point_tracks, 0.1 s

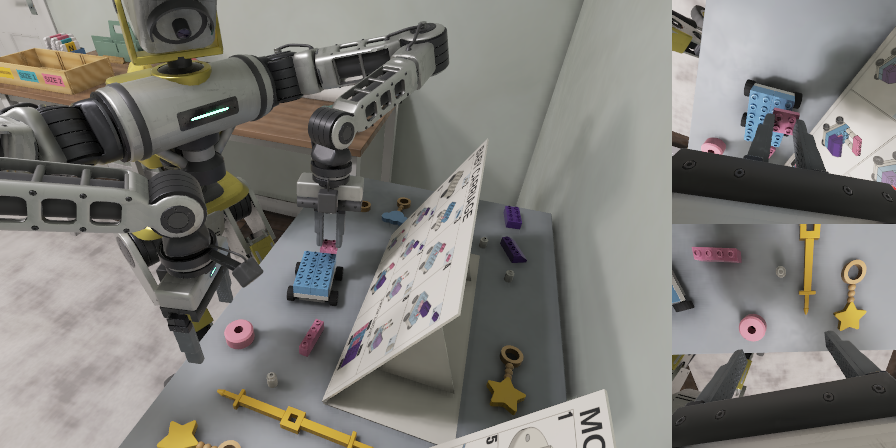R -180 142 578, 0 79 61, -16 60 -78, 98. L -12 28 747, -3 87 49, 99 8 -9, 25. Base. Camera 574, 0 -80 -61
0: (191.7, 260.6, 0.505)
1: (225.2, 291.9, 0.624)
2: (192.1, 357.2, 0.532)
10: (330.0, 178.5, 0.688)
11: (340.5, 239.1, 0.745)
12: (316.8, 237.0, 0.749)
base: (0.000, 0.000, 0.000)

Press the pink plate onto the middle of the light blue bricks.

0: (179.6, 268.1, 0.492)
1: (216.0, 298.8, 0.611)
2: (180.2, 366.7, 0.519)
10: (316.1, 190.9, 0.672)
11: (321.6, 250.9, 0.731)
12: (310.9, 249.7, 0.734)
